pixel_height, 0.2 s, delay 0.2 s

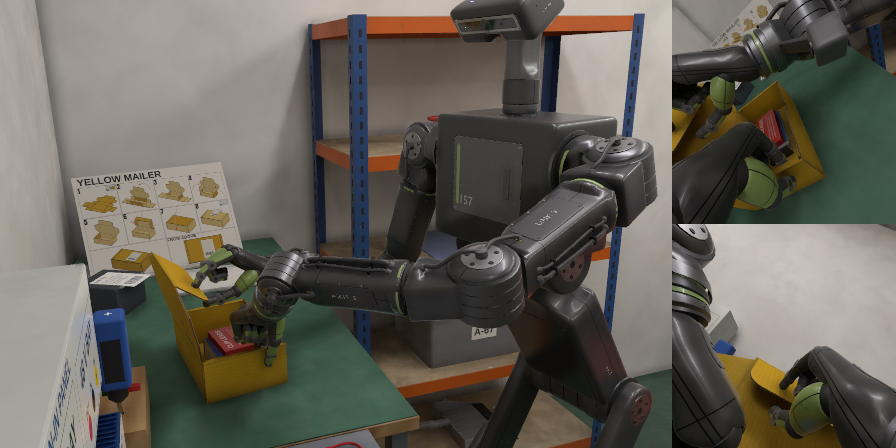R -238 381 969, -73 40 -56, -35 -92 -19, 14, tips 15 26 124, 15 66 125, 7 44 74, -10 40 66, -21 40 59. L -135 496 945, -5 100 8, 52 9 -85, 0, tips 15 -35 123, 17 -53 125, 6 -46 63, -10 -43 56, -22 -41 51. Base. Camera 556, -1 27 96, 100 3 0

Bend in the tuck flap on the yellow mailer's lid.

R219275196501502494499t500500500i500498500m500500500r500500499l500500499 L265358055500500499500t508464481i509539472m500500500r500500500l501501501 B500500500
